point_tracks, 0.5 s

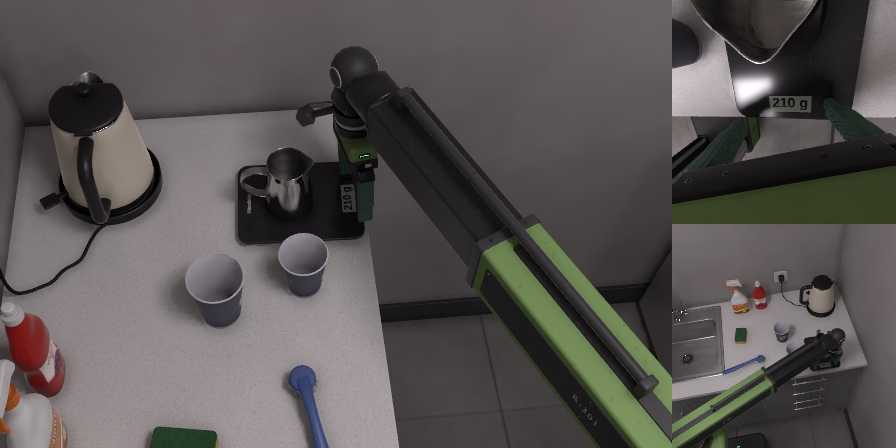R 34 -59 1504, 2 69 72, -26 -70 67, 110. Camera 1258, 1 -56 -83
0: (353.9, 137.0, 1.417)
1: (365.0, 215.0, 1.461)
2: (344.6, 165.1, 1.548)

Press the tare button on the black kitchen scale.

0: (354.7, 113.9, 1.373)
1: (366.3, 195.3, 1.414)
2: (345.3, 145.7, 1.503)
